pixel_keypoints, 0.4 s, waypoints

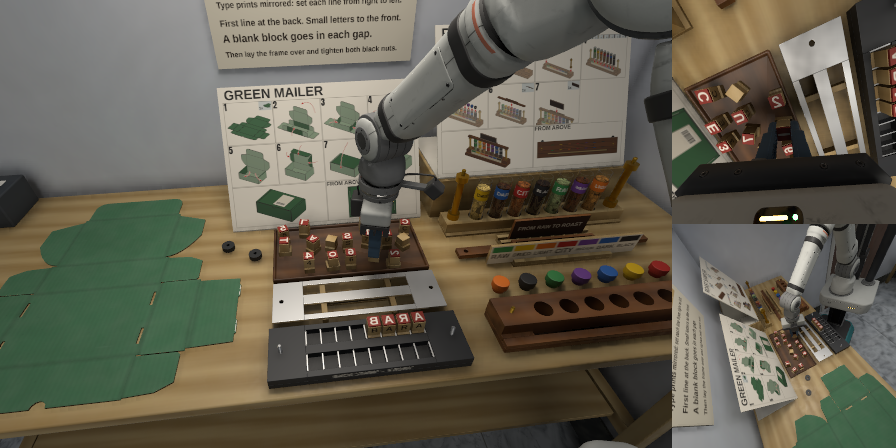R 72 42 678, 1 77 64, -18 63 -76, 18. Base. Camera 521, -1 -77 -63

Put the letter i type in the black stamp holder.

R542436448540516442534525464 B500500500
